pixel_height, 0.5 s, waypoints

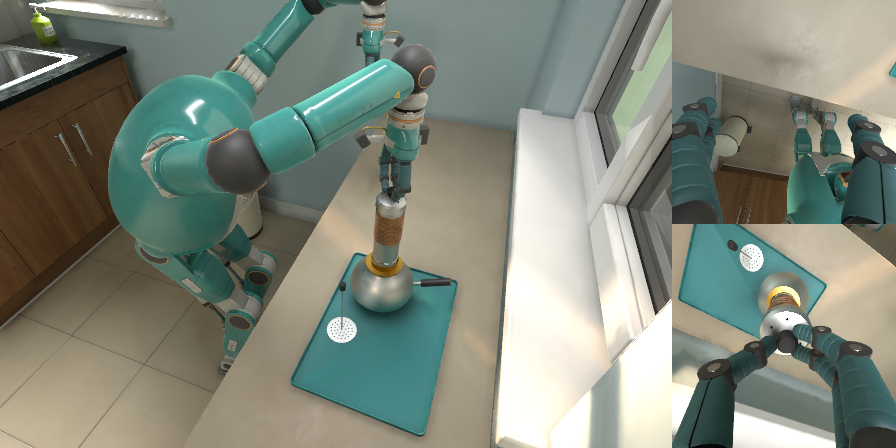R 113 466 616, -2 100 2, -19 -2 98, 13, tips 0 -15 145, 12 17 147, -12 14 146. L 97 458 1106, 0 100 0, -15 0 -99, 126, tips 0 75 145, 12 -74 147, -12 -74 147. Base. Camera 792, 0 67 74, 100 0 0

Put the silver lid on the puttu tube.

R394184337500500500515t500491500i500507499m500508500 L369082334 B500500500
